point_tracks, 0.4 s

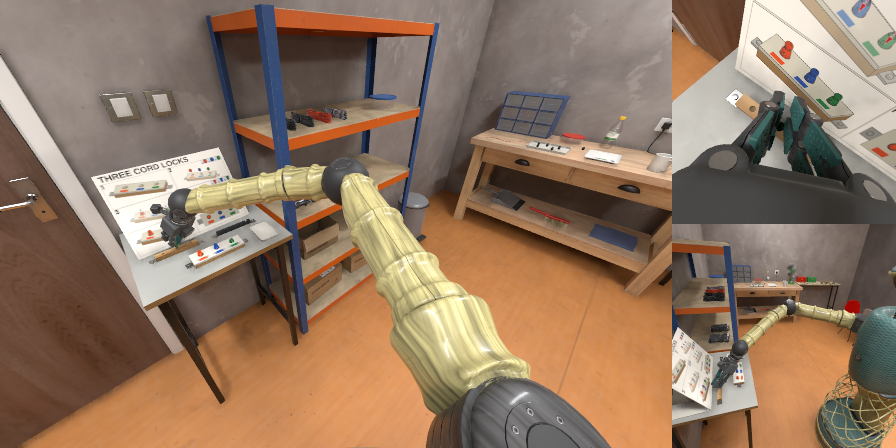R -575 50 889, -59 48 65, 41 -52 75, 11. Camera 605, 0 -82 -57
0: (177.4, 220.7, 0.811)
1: (166.9, 239.8, 0.877)
2: (174.9, 234.9, 0.901)

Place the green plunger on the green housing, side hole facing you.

0: (183.6, 214.4, 0.791)
1: (177.2, 231.2, 0.872)
2: (183.3, 228.3, 0.887)
